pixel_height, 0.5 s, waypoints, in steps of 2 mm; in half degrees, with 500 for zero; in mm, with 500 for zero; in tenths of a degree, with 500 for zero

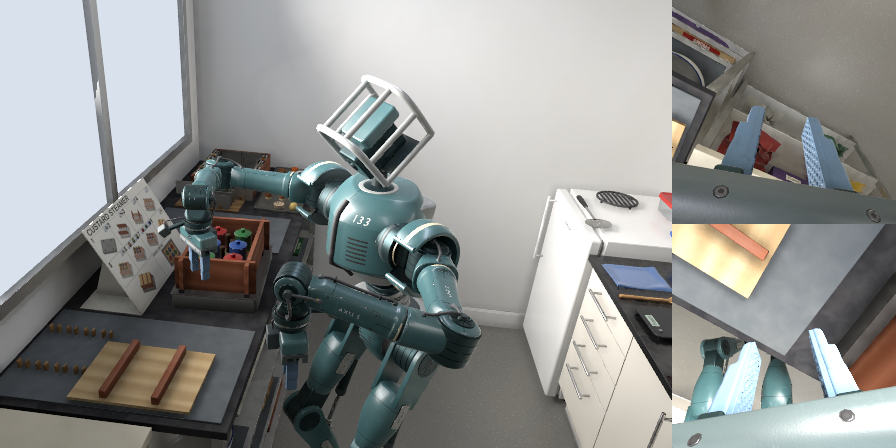R -304 791 1291, 0 100 0, -65 0 76, 44. L -41 752 862, 0 100 0, 20 0 -98, 34. Base. Camera 1838, 3 44 90, 100 -6 0

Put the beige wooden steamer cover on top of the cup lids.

R173323481500432500500 L289374543 B500500500
